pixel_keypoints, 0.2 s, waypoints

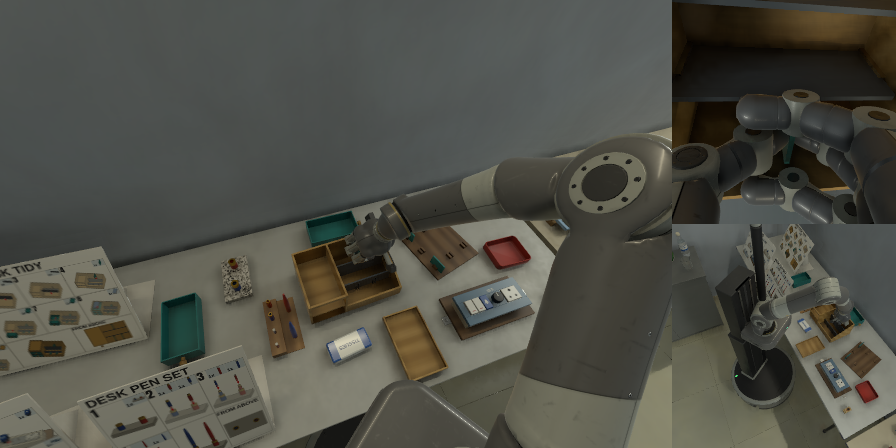R 74 80 909, -26 34 90, -91 23 -35, 0, tips 0 -7 174, 30 -19 147, 0 14 177, -30 -18 147. Base. Head 38 53. Camera 876, 0 -60 -80

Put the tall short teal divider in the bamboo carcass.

R537525515t500514493i500500501m500484495r500500501 B500500500 E500500
